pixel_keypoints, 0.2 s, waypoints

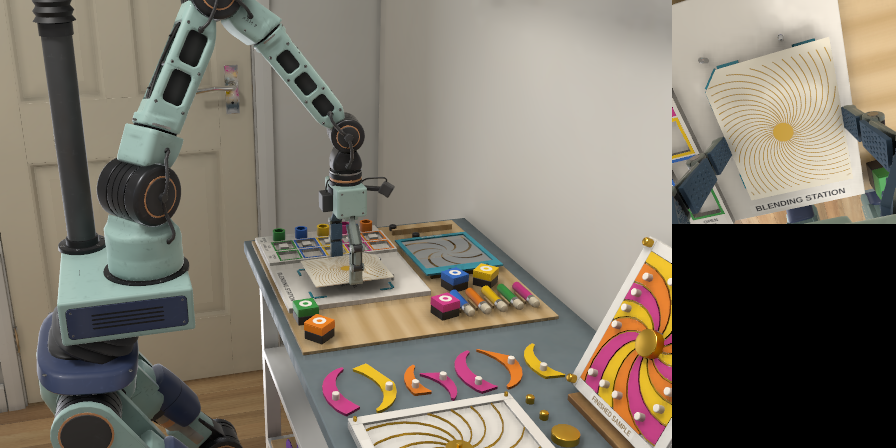R 20 87 1664, 1 93 36, 27 35 -90, 127. Base. Camera 747, 0 -93 -37

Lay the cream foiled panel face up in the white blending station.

R508491508498552506517593510
